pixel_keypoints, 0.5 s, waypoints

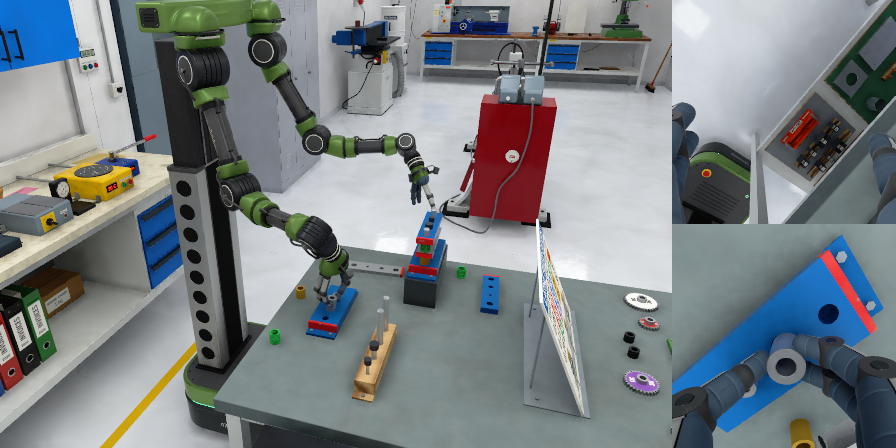R -10 214 1481, -4 91 41, -79 22 -57, 16, tips 0 -17 145, 12 15 146, -12 17 145. L 336 -73 1947, 23 92 32, 30 25 -92, 126, tips 0 75 145, 12 -74 147, -12 -74 147. Base. Camera 1760, -1 -90 -43

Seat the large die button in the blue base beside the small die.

R496550497498603495492606500t500517493i500486494m500485494 L582425500 B500500500
